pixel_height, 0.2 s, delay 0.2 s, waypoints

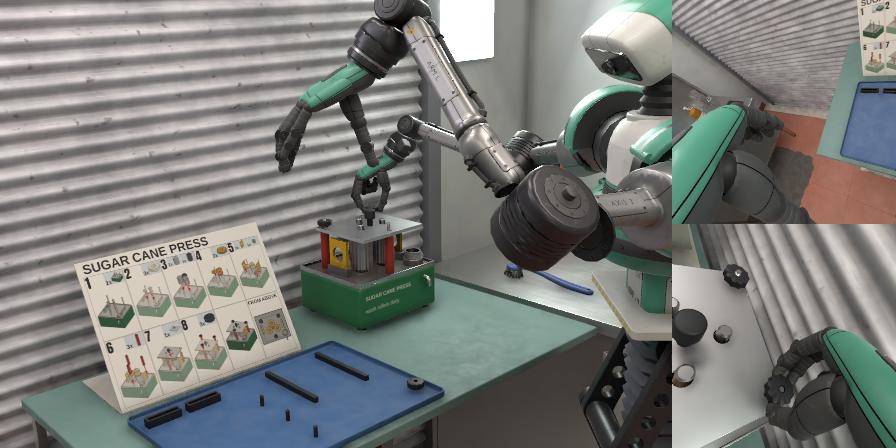R 71 507 2001, 1 100 0, -99 1 10, 24, tips 14 28 124, 24 67 125, 6 66 125, -10 40 62, -21 39 56. L -17 213 1112, 0 100 0, 100 0 -7, 96, tips 15 12 123, 21 -106 124, 4 -106 125, -13 -107 122, -28 -104 102. Base. Camera 739, -1 26 96, 100 4 0

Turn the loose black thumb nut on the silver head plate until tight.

R371206231500568500485t502518495i499491498m500493497r500500497l500500498 L329159526500500500500 B500500500
